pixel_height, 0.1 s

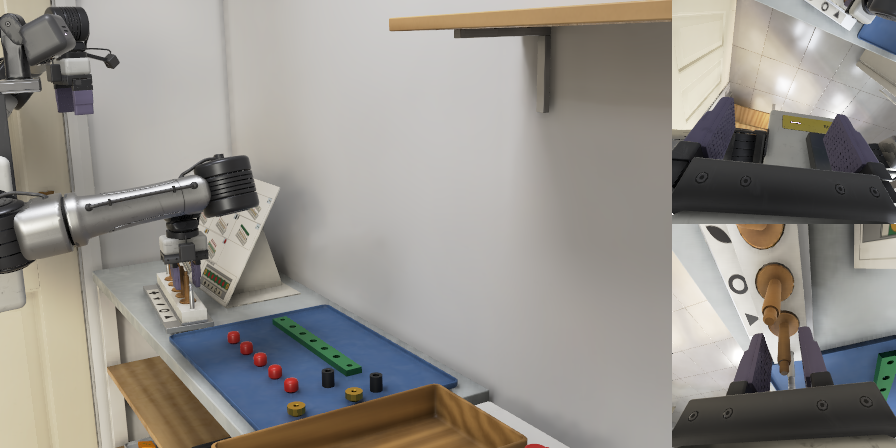R -342 507 1697, 0 100 1, 93 0 36, 31. L -562 128 1746, 0 100 0, 60 0 -80, 94. Base. Camera 596, -1 22 97, 100 3 0

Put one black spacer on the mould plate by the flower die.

R185280090500500500508 L074107468
